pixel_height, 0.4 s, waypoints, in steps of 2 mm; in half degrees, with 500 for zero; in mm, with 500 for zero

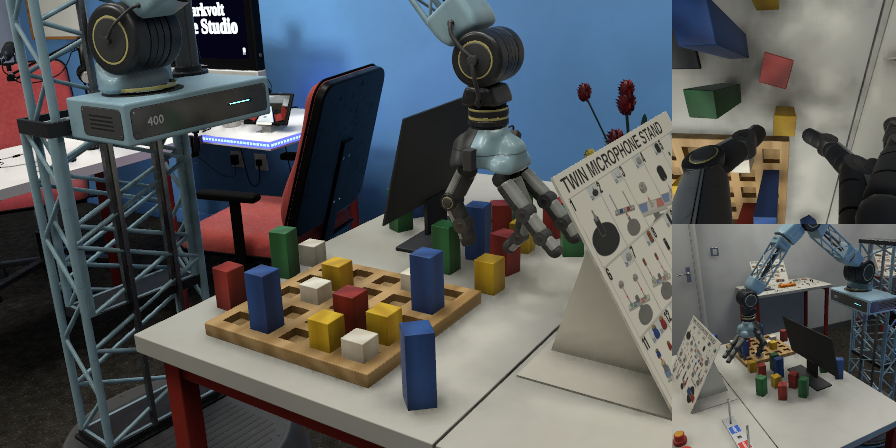R 212 411 1140, 0 100 0, 77 0 -63, 49, tips 0 -37 176, 30 124 157, 0 35 178, -30 122 159. Camera 1302, -2 31 95, 100 7 0

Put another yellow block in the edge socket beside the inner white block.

R488241441500500499501t500500500i500500500m500499500r500504496
